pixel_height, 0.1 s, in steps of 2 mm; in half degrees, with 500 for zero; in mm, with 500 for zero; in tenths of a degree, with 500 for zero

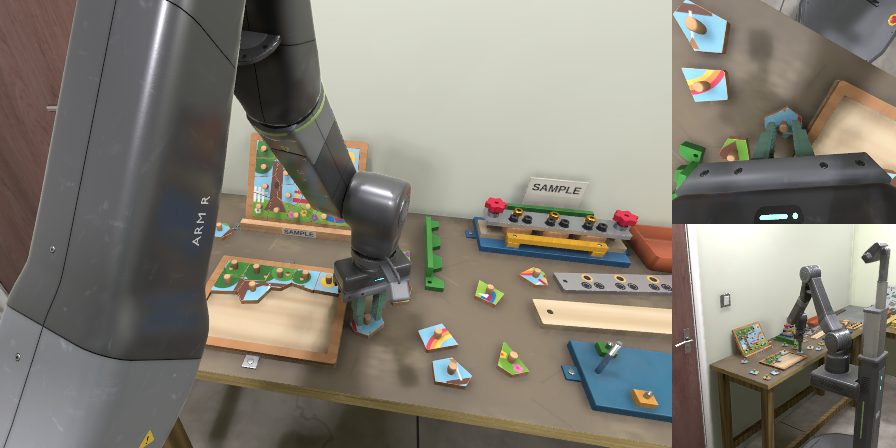R 63 500 415, 0 100 0, -94 0 -35, 23. Base. Camera 1331, 1 60 80, 100 -2 0

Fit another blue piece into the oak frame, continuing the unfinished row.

R366315413 B500500500
